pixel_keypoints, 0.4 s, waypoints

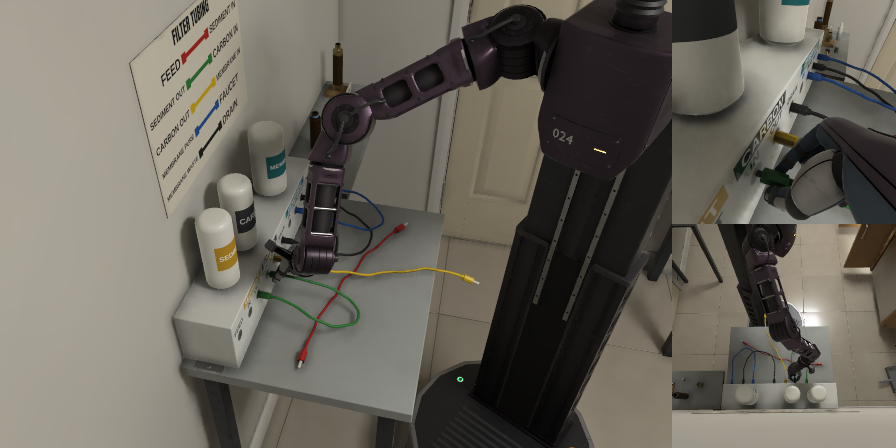R -126 110 1309, -56 61 56, 22 -54 81, 5, tips 13 28 104, 14 53 105, 5 38 53, -8 36 47, -18 35 43. Base. Camera 1851, 0 -75 -67

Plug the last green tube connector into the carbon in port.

R477524497447582495451570499t499498500i499502500m500500500r500499500l500500500 B500500500
